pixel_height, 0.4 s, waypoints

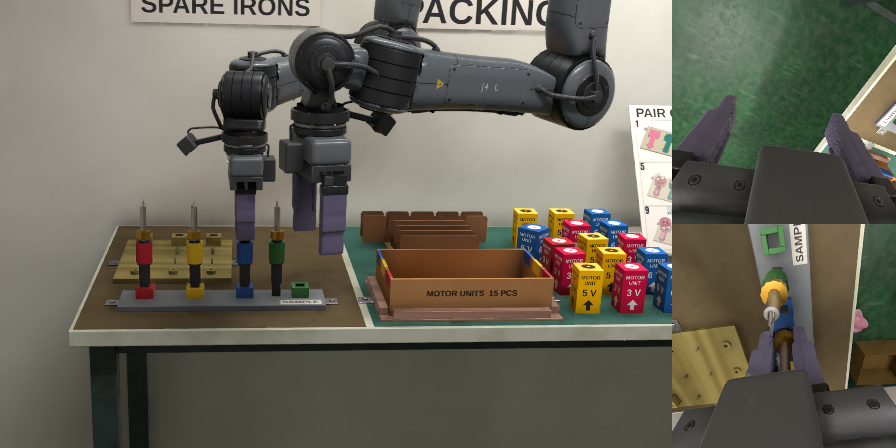R -130 408 1416, 0 100 0, 14 0 -99, 20. L -14 322 1113, 0 100 0, -33 0 94, 94. Base. Camera 528, 1 27 96, 100 -3 0

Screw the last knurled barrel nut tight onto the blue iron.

R244228119500600501494 L316231205 B500500500
